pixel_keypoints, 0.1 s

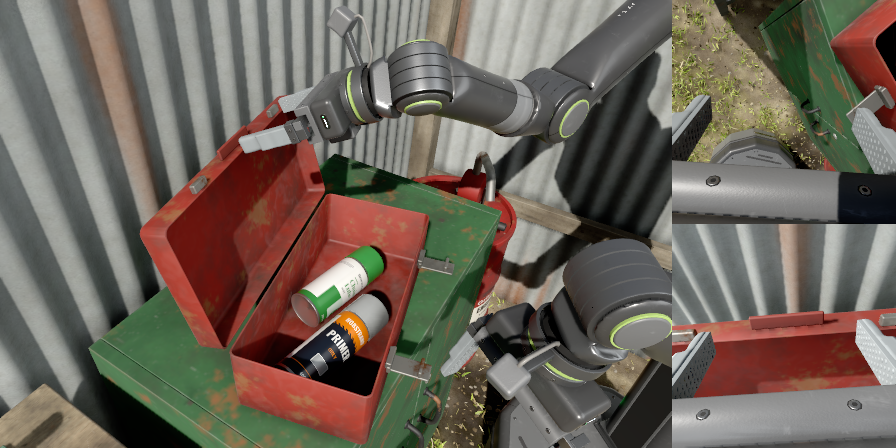R -86 -135 657, -87 13 48, 32 -59 74, 110. L 156 199 514, -29 70 65, -44 -70 56, 110. Camera 670, 2 -78 -63

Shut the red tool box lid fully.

R512314503412381507452320500 L715693500613704500689867500
